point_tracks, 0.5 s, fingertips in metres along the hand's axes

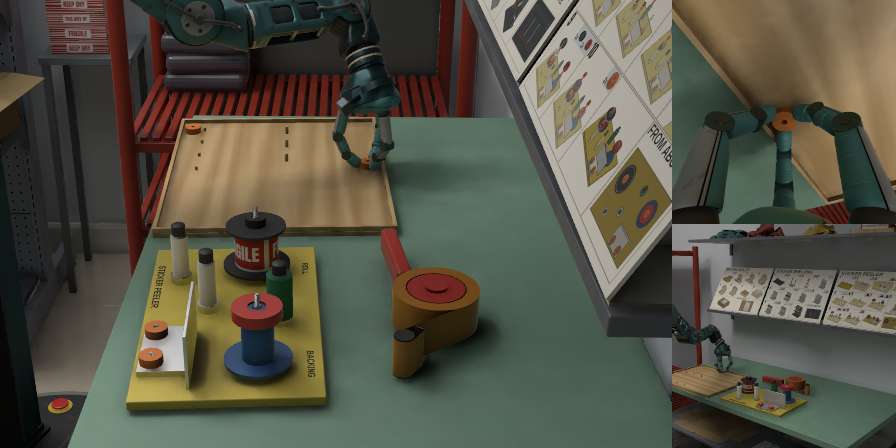R 54 -109 1726, -1 90 44, -54 -38 76, 23, tips 0 -19 152, 17 10 152, -18 10 152. Base. Camera 688, 1 -90 -44
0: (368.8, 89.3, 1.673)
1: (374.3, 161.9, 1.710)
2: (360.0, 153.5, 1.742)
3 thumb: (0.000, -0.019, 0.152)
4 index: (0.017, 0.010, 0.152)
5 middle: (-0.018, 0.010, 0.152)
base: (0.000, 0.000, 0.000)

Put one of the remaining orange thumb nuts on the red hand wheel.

0: (381.6, 55.8, 1.592)
1: (384.2, 131.4, 1.634)
2: (375.1, 126.0, 1.656)
3 thumb: (0.000, -0.012, 0.149)
4 index: (0.010, 0.006, 0.149)
5 middle: (-0.010, 0.006, 0.148)
